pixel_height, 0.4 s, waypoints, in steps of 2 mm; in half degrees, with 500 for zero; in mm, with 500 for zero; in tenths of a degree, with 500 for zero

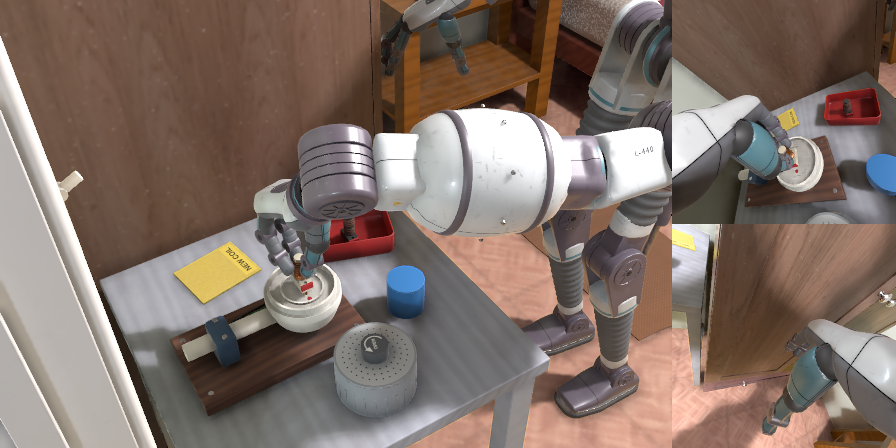R 131 775 1341, 0 100 1, -99 0 13, 119, tips 21 -14 152, 30 130 154, 6 130 155. L -93 719 750, 0 100 1, 70 0 -72, 7, tips 22 -42 153, 30 -74 155, 6 -66 154. Base. Camera 1659, -4 66 75, 100 6 0

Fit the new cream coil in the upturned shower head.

R425066442t500500500i500500500 L299264466500500500493t502486496i499512496m500503499 B500500500
